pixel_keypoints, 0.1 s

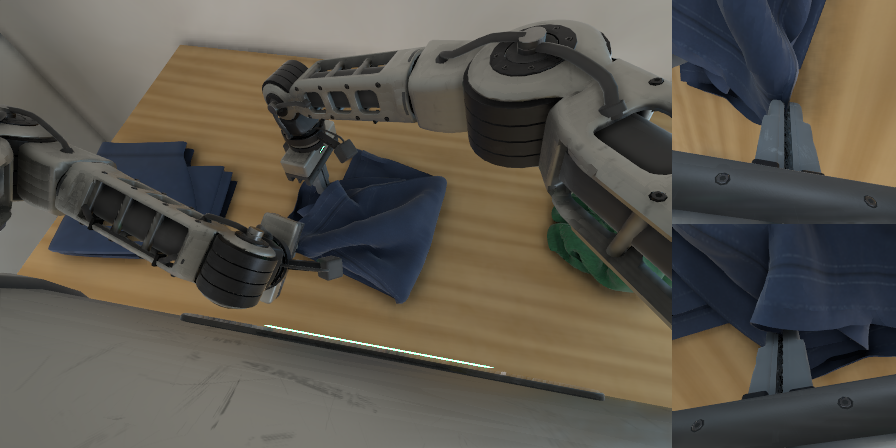R -25 -74 571, 18 54 82, -42 80 -43, 2. L -79 44 486, 8 0 100, -33 94 2, 3. Base. Head 10 62. Camera 501, 0 -47 -88

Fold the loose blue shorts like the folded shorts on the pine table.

R471372496488437495485446500 L431550500450549500455526500 B500500500 E500500
